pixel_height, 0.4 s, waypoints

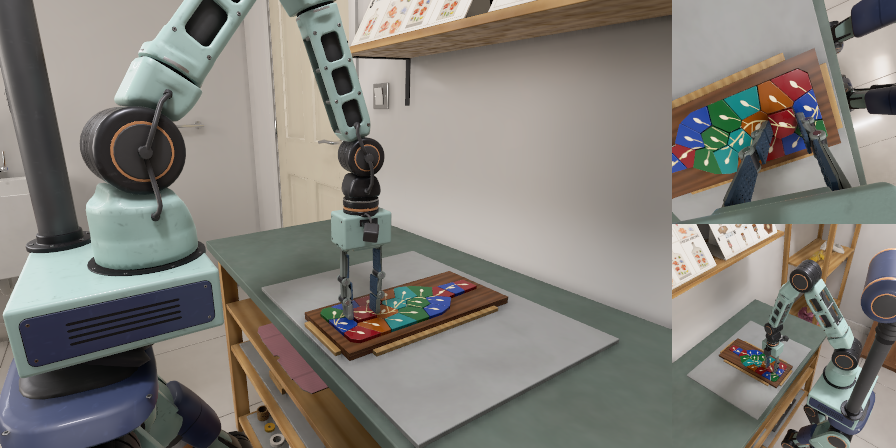R 39 366 726, 0 100 0, -92 0 -40, 43. Base. Camera 419, -1 27 96, 100 3 0

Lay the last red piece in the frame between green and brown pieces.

R361303053500500500515 B500500500
